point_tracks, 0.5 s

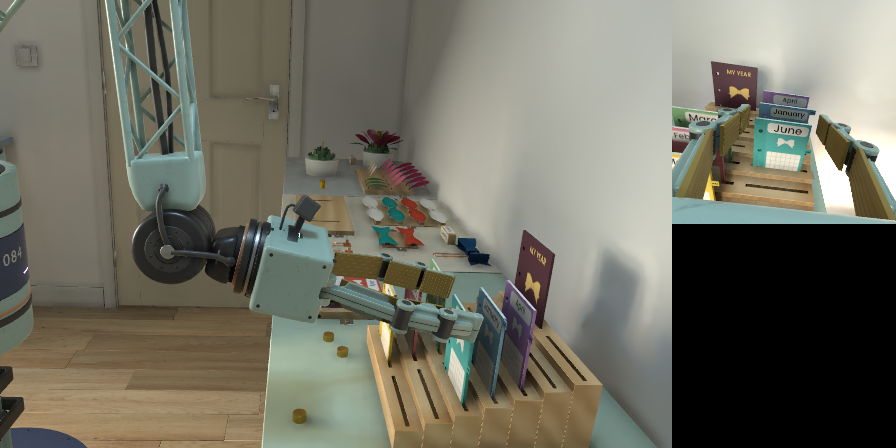R 140 97 717, 96 23 15, 7 31 -95, 107. Base. Camera 466, 6 -95 -30
0: (355.4, 280.4, 0.699)
1: (435.6, 281.0, 0.778)
2: (462.2, 325.7, 0.657)
base: (0.000, 0.000, 0.000)

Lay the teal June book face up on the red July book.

0: (357.2, 283.0, 0.702)
1: (437.5, 284.0, 0.779)
2: (463.4, 328.8, 0.658)
